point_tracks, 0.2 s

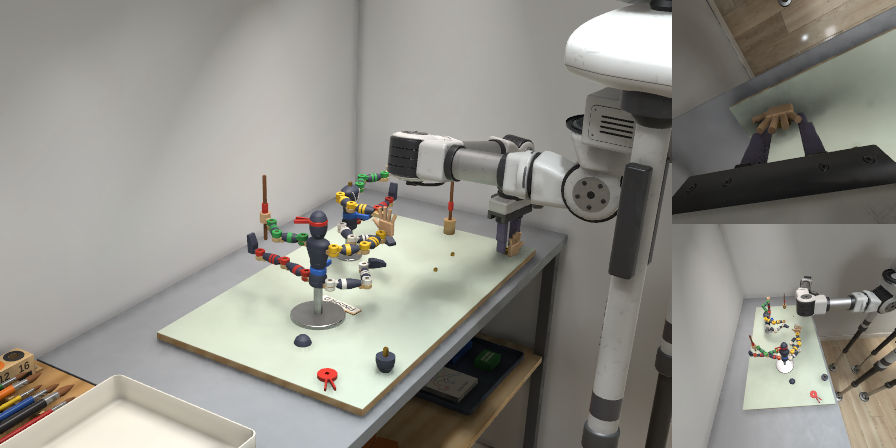R 393 47 2042, -1 93 38, -70 26 -66, 36. Base. Camera 866, 1 -92 -38
0: (510.7, 194.5, 1.996)
1: (513.2, 240.3, 2.060)
2: (499.2, 247.0, 2.023)
base: (0.000, 0.000, 0.000)

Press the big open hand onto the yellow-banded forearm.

0: (510.5, 197.3, 1.999)
1: (513.0, 242.8, 2.063)
2: (499.0, 249.7, 2.026)
